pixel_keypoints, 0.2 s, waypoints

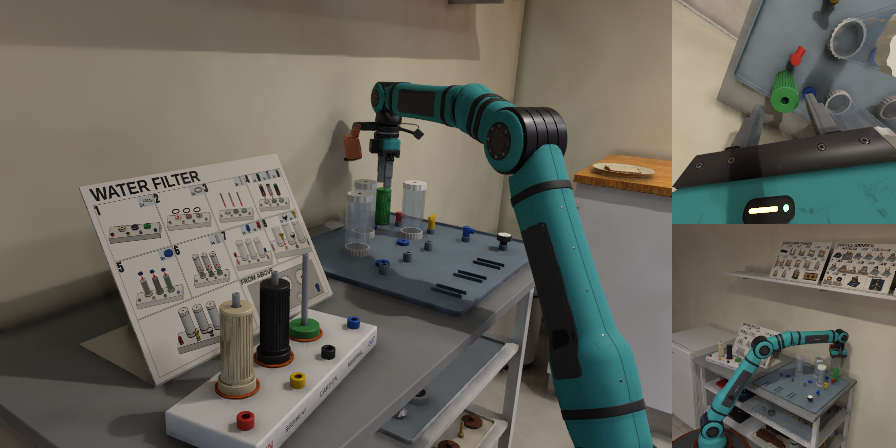R 133 -120 1599, -4 96 28, 17 28 -94, 58. Camera 461, 4 -96 -28

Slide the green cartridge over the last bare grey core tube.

R550369499
